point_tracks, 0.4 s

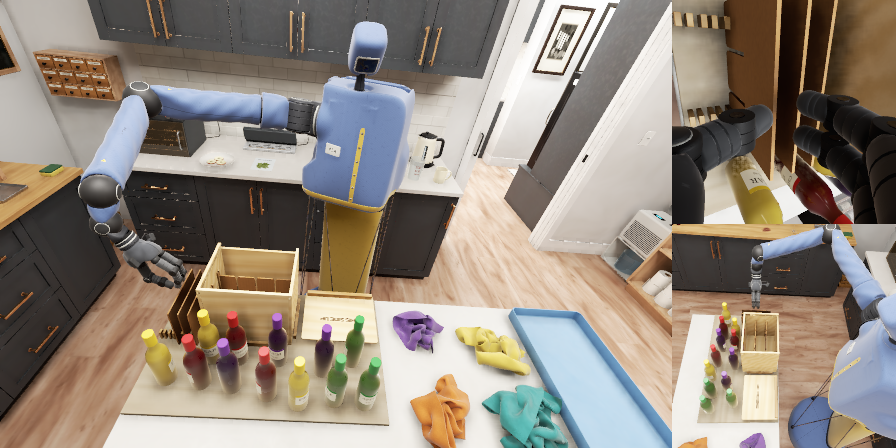R -532 188 999, 42 73 54, 91 -33 -25, 17, tips 0 -20 177, 15 19 178, -15 19 178. Base. Camera 1016, 9 -80 -59
0: (144.3, 256.1, 0.933)
1: (167.9, 282.2, 1.003)
2: (176.6, 279.0, 0.994)
3: (0.000, -0.020, 0.177)
4: (0.015, 0.019, 0.178)
5: (-0.015, 0.019, 0.178)
base: (0.000, 0.000, 0.000)

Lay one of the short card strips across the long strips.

0: (145.0, 257.0, 0.937)
1: (168.3, 283.2, 1.006)
2: (176.9, 280.0, 0.997)
